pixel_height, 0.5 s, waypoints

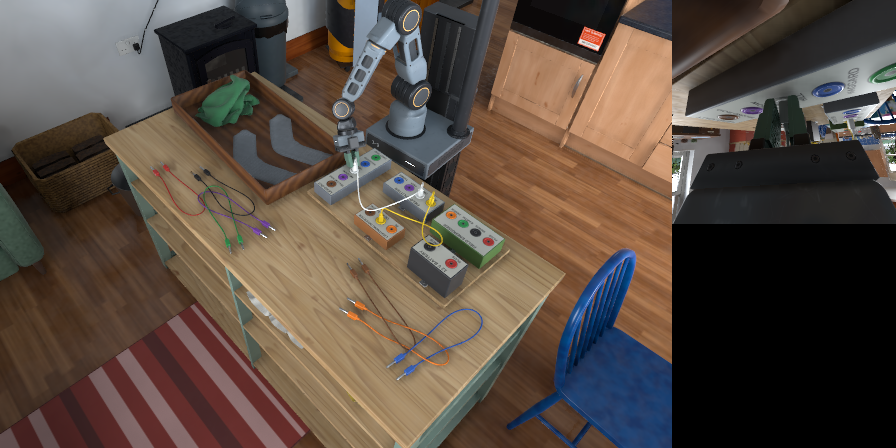R 71 1087 1266, 19 86 -48, 93 1 38, 13. Base. Camera 1171, 1 74 67, 100 -1 0

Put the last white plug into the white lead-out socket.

R352162081503500500487 B500500500
